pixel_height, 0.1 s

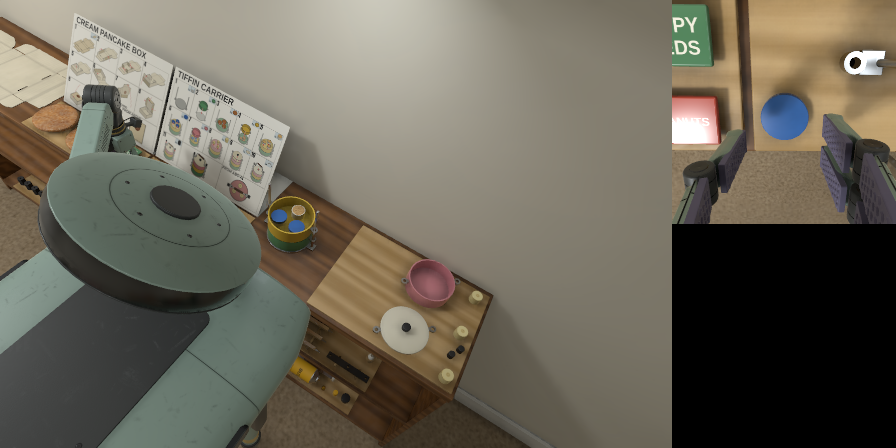R -490 967 877, 0 100 0, 86 0 -51, 58. Base. Camera 1037, 12 79 60, 99 -15 0

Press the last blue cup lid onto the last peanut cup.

R129172044 B500500500
